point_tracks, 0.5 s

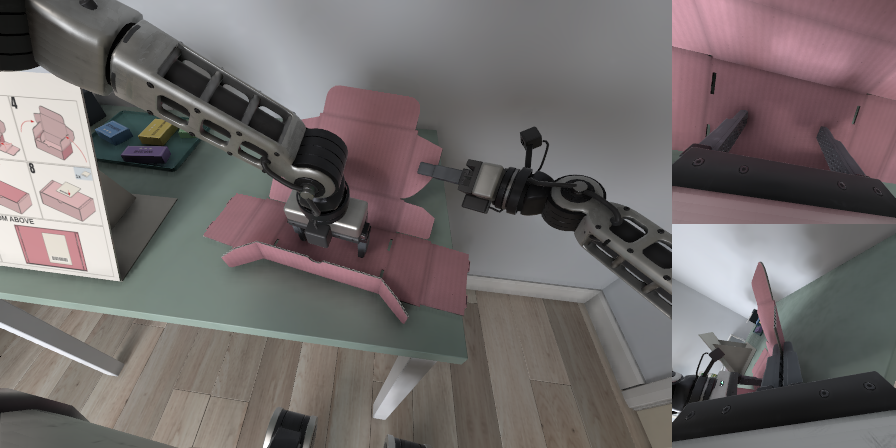R 158 -94 520, -78 -32 54, 56 2 83, 2. L -6 30 520, 7 47 88, 94 25 -21, 97. Base. Head 12 50. Camera 435, 0 -64 -77
0: (500.3, 186.2, 0.456)
1: (423.8, 167.7, 0.511)
2: (427.8, 169.9, 0.529)
10: (324.2, 204.3, 0.415)
11: (363.8, 249.6, 0.508)
12: (300.6, 231.7, 0.533)
base: (0.000, 0.000, 0.000)
head: (0.209, 0.873)

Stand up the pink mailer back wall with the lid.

0: (503.2, 192.1, 0.461)
1: (425.5, 171.4, 0.486)
2: (427.0, 169.5, 0.504)
10: (324.4, 207.9, 0.419)
11: (363.7, 252.8, 0.511)
12: (300.8, 234.6, 0.537)
head: (0.211, 0.872)
